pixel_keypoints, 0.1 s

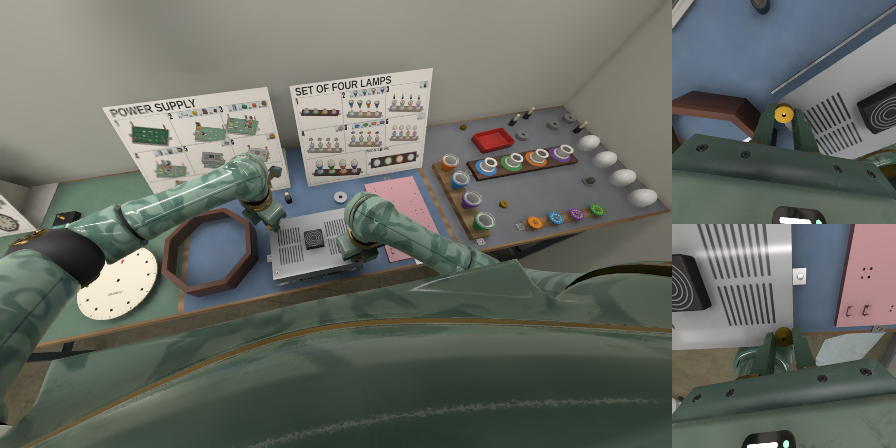R 60 81 587, -1 46 89, 93 -33 17, 24. L -180 1 627, -1 46 89, 81 53 -26, 24. Base. Camera 629, 0 -45 -89

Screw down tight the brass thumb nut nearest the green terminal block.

R527516500516545504528542496 L421464499438505500431493499
